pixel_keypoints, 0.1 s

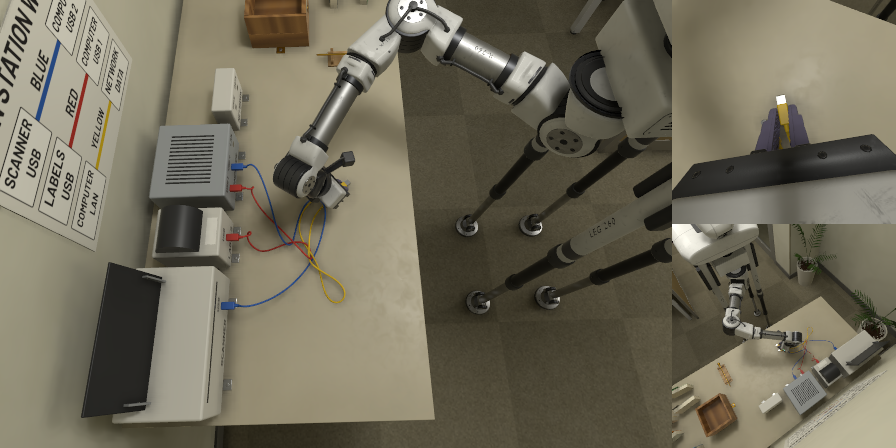R 9 -89 958, 39 0 92, 64 72 -27, 14. Base. Camera 890, -2 -35 -94

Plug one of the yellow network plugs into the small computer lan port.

R473417473494424473499436475
